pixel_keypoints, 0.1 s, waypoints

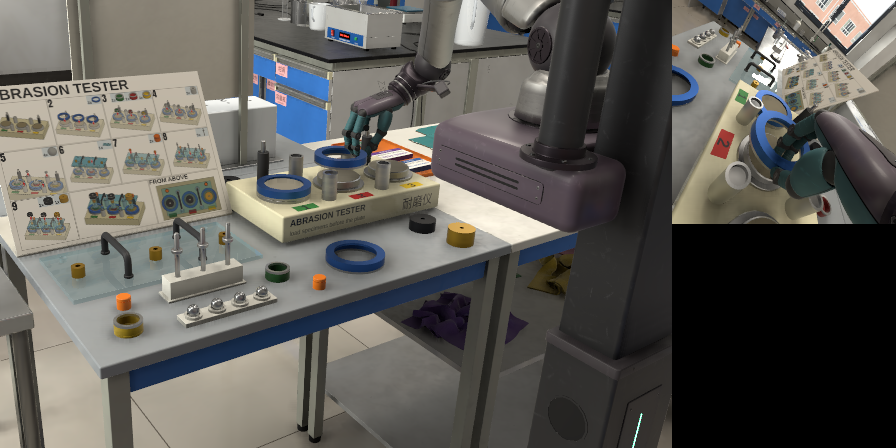R 53 -152 1549, -28 92 26, -86 -12 -49, 10, tips 16 35 124, 24 60 125, 7 60 126, -10 42 56, -22 42 51. Base. Camera 584, 6 -92 -39

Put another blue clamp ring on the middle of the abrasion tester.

R540319507526402506519401509t502519493i498490497m499489495r500500500l500500500 B500500500
